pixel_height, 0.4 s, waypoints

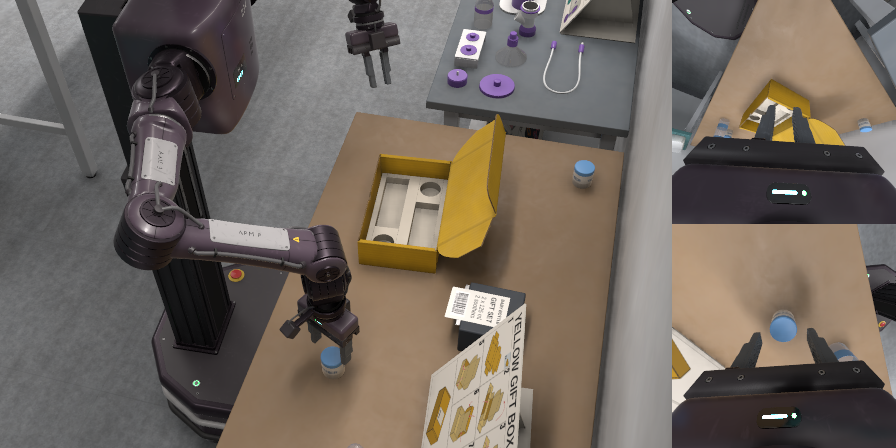R -88 1375 922, -1 100 0, -74 -1 67, 65. L 29 1260 1562, 14 88 -46, 94 2 33, 24. Base. Camera 1456, -4 74 67, 100 6 0

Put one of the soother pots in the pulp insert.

R331356044499500499500 L379079196500500500500 B500500500
